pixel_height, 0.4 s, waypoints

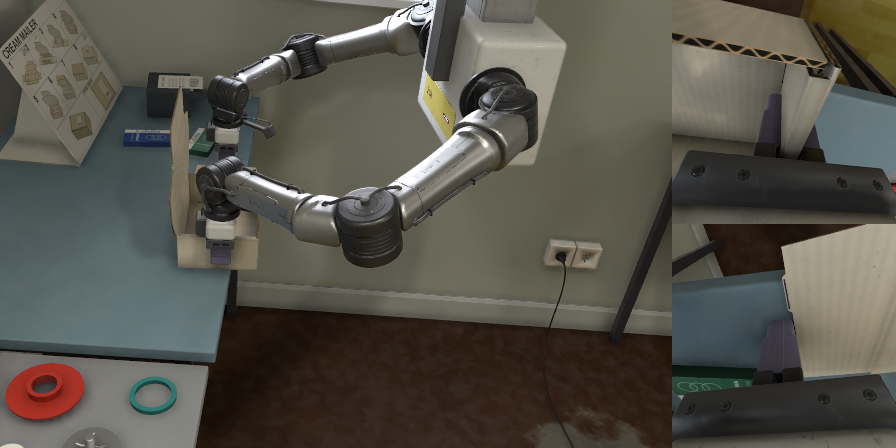R -170 953 1615, 0 100 0, 7 0 -100, 0. L -136 933 1217, 0 100 0, 7 0 -100, 9. Base. Camera 965, 5 57 82, 100 -10 0

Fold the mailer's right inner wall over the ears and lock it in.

R225162012500500500503 L220254032499500499499 B500500500
